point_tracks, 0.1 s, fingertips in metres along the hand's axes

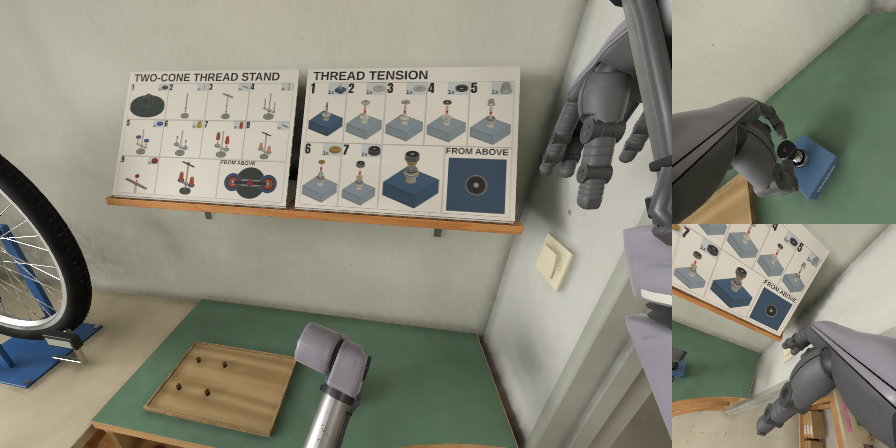R 239 -47 280, 0 90 43, 43 -38 82, 96, tips 15 -12 123, 26 105 124, 5 106 125, -16 106 122, -40 102 103. L 8 362 681, 0 91 42, -25 41 -88, 17, tips 16 -24 109, 23 -67 109, 5 -43 74, -11 -40 66, -27 -38 59. Base. Head 25 25. Camera 687, 0 -90 -43
0: (623.8, 35.1, 0.229)
1: (589.5, 194.0, 0.232)
2: (557.9, 164.7, 0.327)
3 thumb: (0.015, -0.012, 0.123)
4 index: (0.026, 0.105, 0.124)
5 middle: (0.005, 0.106, 0.125)
6 ring: (-0.016, 0.106, 0.122)
7 little: (-0.040, 0.102, 0.103)
10: (338.4, 334.3, 0.630)
11: (336.2, 376.9, 0.664)
12: (339.8, 363.9, 0.697)
13 thumb: (0.016, -0.024, 0.109)
14 index: (0.023, -0.067, 0.109)
15 middle: (0.005, -0.043, 0.074)
16 ring: (-0.011, -0.040, 0.066)
17 little: (-0.027, -0.038, 0.059)
base: (0.000, 0.000, 0.000)
head: (0.444, 0.439)

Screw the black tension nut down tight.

0: (624.0, 34.2, 0.229)
1: (589.6, 193.2, 0.232)
2: (558.0, 164.1, 0.327)
10: (333.1, 338.9, 0.618)
11: (331.8, 381.6, 0.654)
12: (334.5, 369.0, 0.684)
13 thumb: (0.015, -0.026, 0.108)
14 index: (0.023, -0.068, 0.109)
16 ring: (-0.012, -0.041, 0.066)
17 little: (-0.027, -0.038, 0.060)
